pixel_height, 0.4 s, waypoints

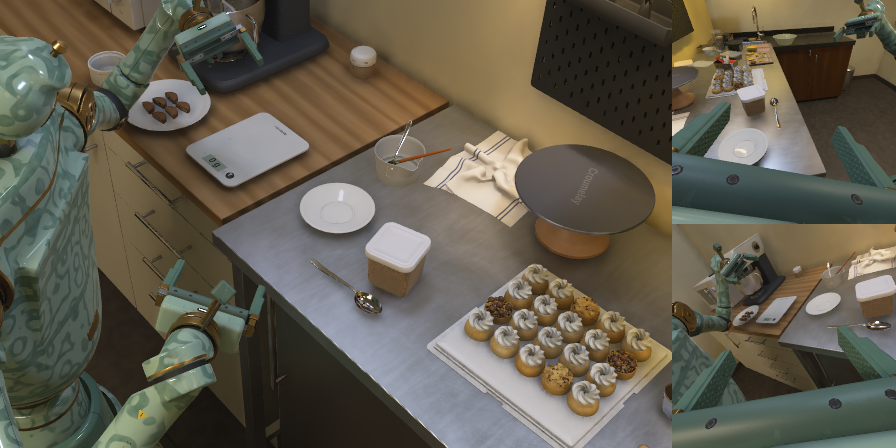R -151 938 897, 13 23 96, 95 24 -18, 110. L -181 926 1422, 50 23 -83, -86 25 -45, 110. Camera 1195, 1 68 74, 100 -2 0

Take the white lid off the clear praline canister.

R285275196487515493500 L288130212522474535500
